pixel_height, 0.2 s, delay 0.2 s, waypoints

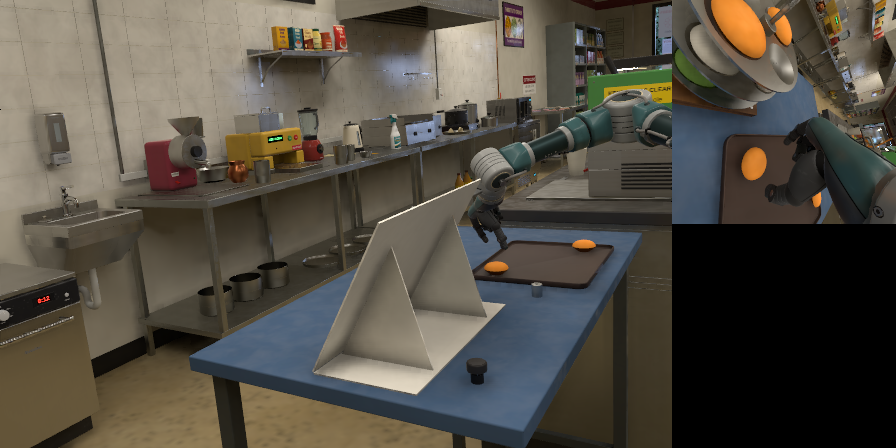R 344 354 1397, 36 93 11, -30 0 95, 44, tips 15 6 124, 15 87 126, 7 43 74, -9 40 66, -22 40 59. Base. Camera 440, -2 20 98, 100 9 0

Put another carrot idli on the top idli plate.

R494252056500501499501t500500500i500500500m500500499r500500500l500500500 B500500500
